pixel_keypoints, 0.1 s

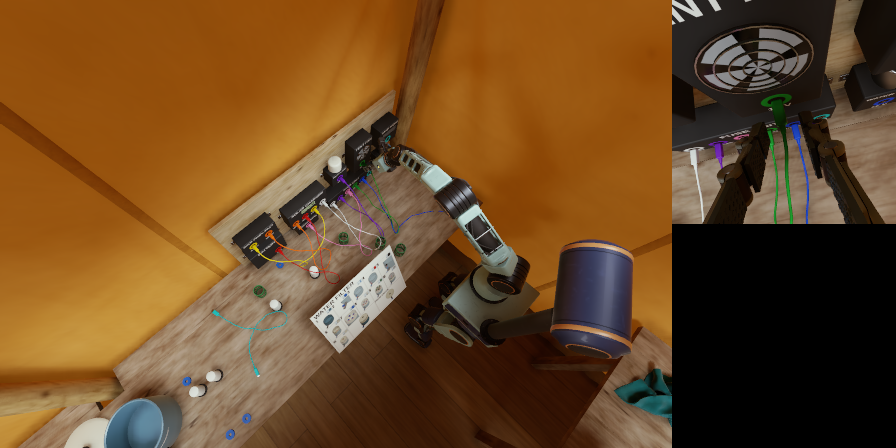R 158 -271 1449, -35 -3 94, 73 -63 25, 35. Base. Camera 1453, -3 -40 -91

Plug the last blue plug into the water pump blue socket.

R555416489538425491547416490 B500500500
